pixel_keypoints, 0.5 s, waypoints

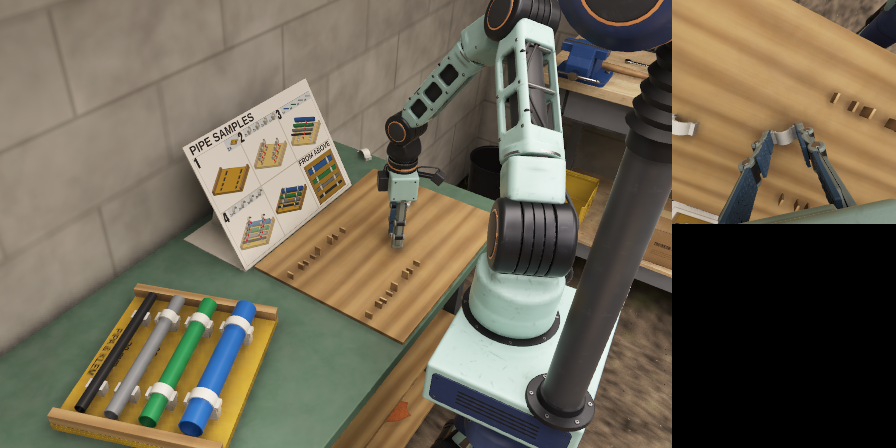R 138 21 1468, -2 79 61, 7 61 -79, 38. Base. Camera 943, 2 -79 -61

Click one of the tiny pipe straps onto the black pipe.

R558430480552486479556505484
